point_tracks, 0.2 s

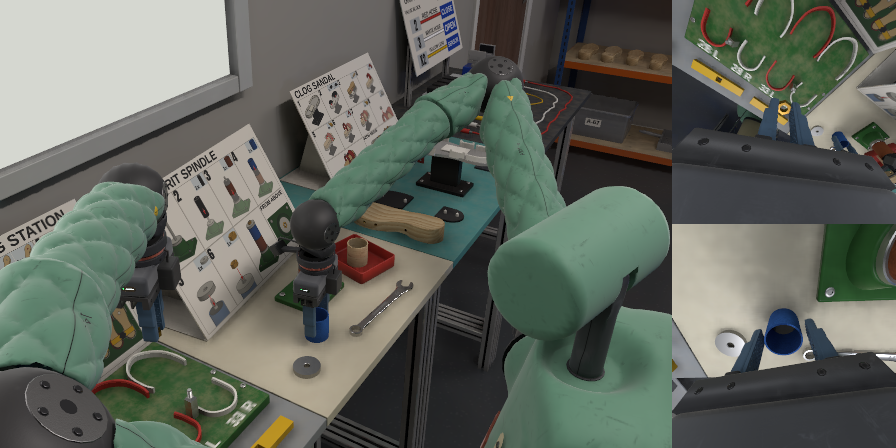R -36 181 1268, 0 87 50, 33 -47 82, 57. L -259 146 948, -1 87 50, 9 -50 86, 16. Camera 1681, 1 -86 -50
0: (315.0, 265.9, 1.207)
1: (308.4, 330.9, 1.236)
2: (322.8, 307.0, 1.299)
10: (141.1, 255.0, 0.888)
11: (156.7, 318.3, 0.964)
12: (148.4, 334.4, 0.933)

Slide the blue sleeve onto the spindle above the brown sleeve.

0: (315.1, 265.9, 1.207)
1: (310.4, 327.6, 1.245)
2: (320.9, 310.0, 1.291)
10: (141.1, 255.0, 0.888)
11: (155.9, 319.8, 0.961)
12: (149.2, 332.8, 0.936)
